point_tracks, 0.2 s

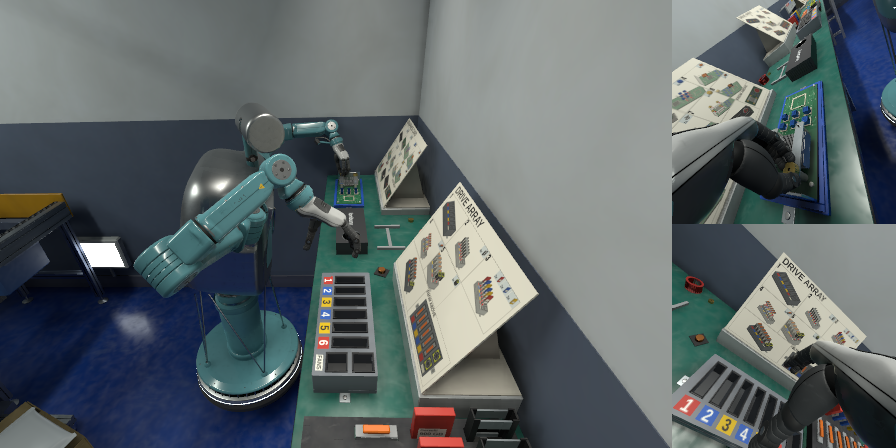R -12 57 799, 3 86 51, 98 7 -18, 96, tips 15 -12 123, 21 106 124, 4 106 125. L 29 -254 1657, 3 86 51, -58 -40 71, 14, tips 16 -32 124, 24 -61 125, 6 -61 126. Base. Camera 701, -3 -86 -52
0: (327.8, 202.2, 0.737)
1: (306.3, 245.0, 0.809)
2: (354.0, 249.1, 0.788)
3: (0.015, -0.012, 0.123)
4: (0.021, 0.106, 0.124)
5: (0.004, 0.106, 0.125)
10: (340.4, 148.0, 1.596)
11: (338.9, 170.7, 1.669)
12: (342.9, 172.7, 1.645)
13: (0.016, -0.032, 0.124)
14: (0.024, -0.061, 0.125)
15: (0.006, -0.061, 0.126)
base: (0.000, 0.000, 0.000)

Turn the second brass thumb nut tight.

0: (327.9, 202.3, 0.737)
1: (306.4, 245.0, 0.809)
2: (354.1, 249.2, 0.788)
10: (340.5, 147.8, 1.595)
11: (339.7, 170.9, 1.664)
12: (342.1, 172.1, 1.649)
13: (0.015, -0.042, 0.122)
14: (0.023, -0.055, 0.123)
15: (0.006, -0.056, 0.123)
